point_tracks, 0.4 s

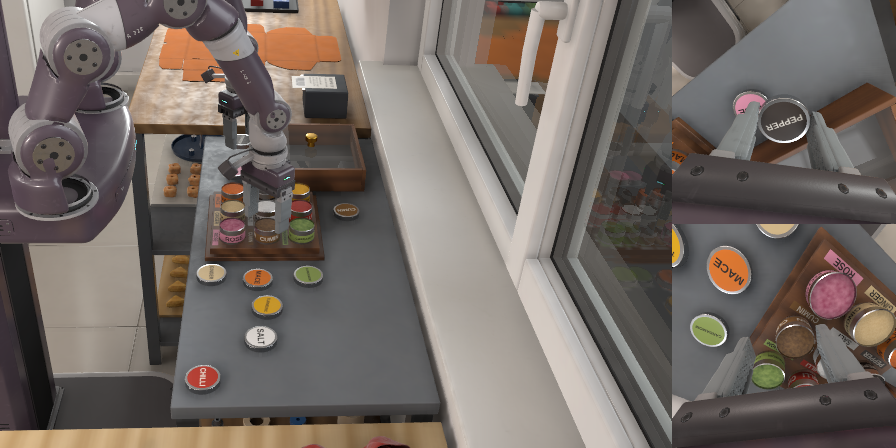R -133 -13 1475, -7 83 55, -76 -40 50, 70. L -218 -197 1769, -6 83 56, 63 -40 66, 54. Base. Camera 893, 6 -83 -55
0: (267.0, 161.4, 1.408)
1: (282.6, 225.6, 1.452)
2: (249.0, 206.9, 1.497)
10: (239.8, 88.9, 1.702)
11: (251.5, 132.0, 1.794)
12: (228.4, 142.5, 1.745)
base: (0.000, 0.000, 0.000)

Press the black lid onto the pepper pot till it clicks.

0: (267.4, 197.3, 1.334)
1: (283.8, 264.1, 1.377)
2: (248.3, 243.4, 1.422)
10: (251.1, 96.7, 1.621)
11: (261.3, 142.5, 1.708)
12: (240.5, 152.1, 1.665)
